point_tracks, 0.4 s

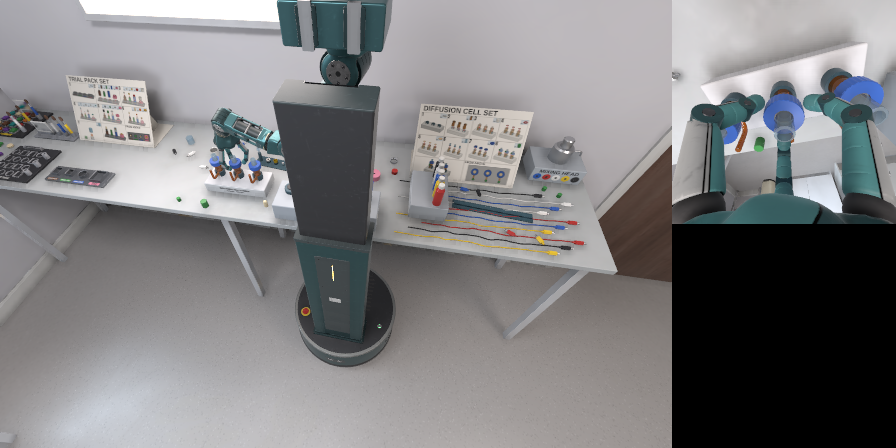R -413 -254 1312, 4 62 78, 58 62 -53, 53, tips 0 -34 153, 30 17 153, -30 18 153. Base. Camera 986, -3 -62 -79
0: (224.5, 136.3, 1.218)
1: (230.1, 156.2, 1.332)
2: (237.4, 165.5, 1.293)
3: (0.000, -0.034, 0.153)
4: (0.030, 0.017, 0.153)
5: (-0.030, 0.018, 0.153)
base: (0.000, 0.000, 0.000)

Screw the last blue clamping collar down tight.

0: (224.9, 136.1, 1.219)
1: (227.7, 157.4, 1.327)
2: (240.1, 163.7, 1.299)
5: (-0.031, 0.018, 0.153)
